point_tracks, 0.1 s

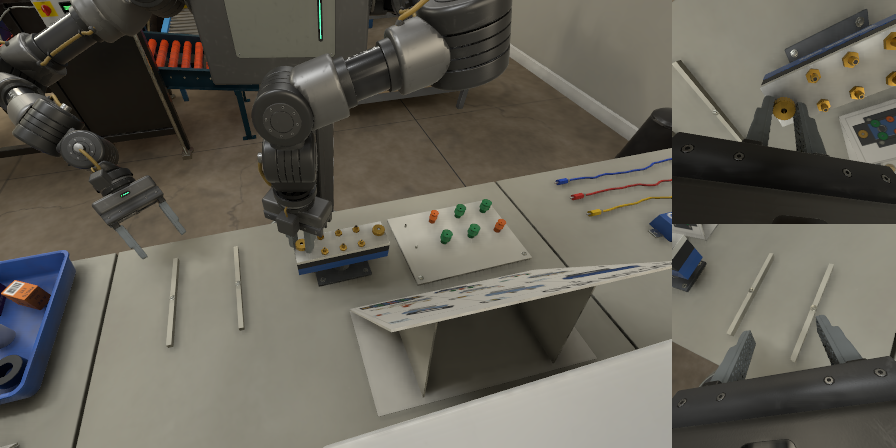R -351 34 644, 56 81 16, -69 56 -46, 72. L -67 37 626, -1 64 77, 92 31 -25, 25. Camera 1429, 0 -64 -76
0: (121.0, 190.2, 0.625)
1: (181.4, 226.7, 0.665)
2: (138.4, 253.5, 0.623)
10: (295.3, 199.0, 0.534)
11: (310.9, 245.7, 0.620)
12: (290.5, 238.4, 0.631)

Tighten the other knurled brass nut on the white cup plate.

10: (295.1, 199.2, 0.534)
11: (304.8, 244.3, 0.623)
12: (296.3, 239.9, 0.629)
